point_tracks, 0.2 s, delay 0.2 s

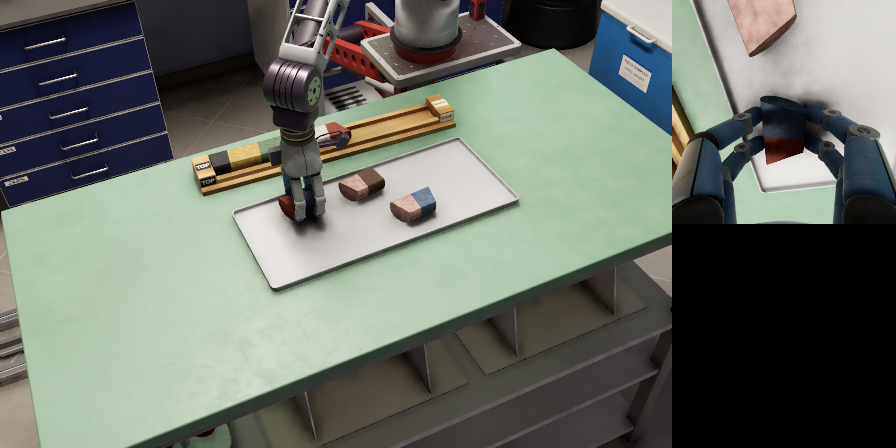R -59 -42 1375, 4 73 69, 29 65 -70, 43, tips 19 -29 146, 18 30 146, -18 29 146, -18 -29 146. Camera 945, -4 -73 -69
0: (298.4, 149.2, 1.293)
1: (299.0, 190.1, 1.397)
2: (307.8, 211.2, 1.353)
3: (0.019, -0.029, 0.146)
4: (0.018, 0.030, 0.146)
5: (-0.018, 0.029, 0.146)
6: (-0.018, -0.029, 0.146)

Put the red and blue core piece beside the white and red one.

0: (297.7, 141.9, 1.282)
1: (299.5, 186.3, 1.380)
2: (306.0, 201.9, 1.348)
3: (0.019, -0.011, 0.141)
4: (0.018, 0.002, 0.138)
5: (-0.018, 0.003, 0.137)
6: (-0.018, -0.003, 0.137)
